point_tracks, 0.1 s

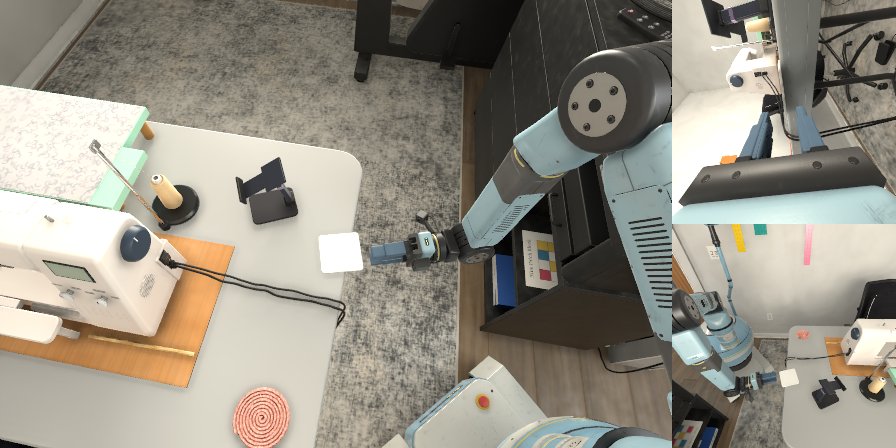R 91 72 806, -99 14 -4, 2 40 91, 35. Camera 753, 2 -46 -89
0: (426.6, 247.4, 0.811)
1: (376.0, 250.7, 0.781)
2: (373.9, 258.5, 0.832)

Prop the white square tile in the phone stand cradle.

0: (419.5, 251.2, 0.816)
1: (369.2, 252.0, 0.784)
2: (366.9, 260.9, 0.833)
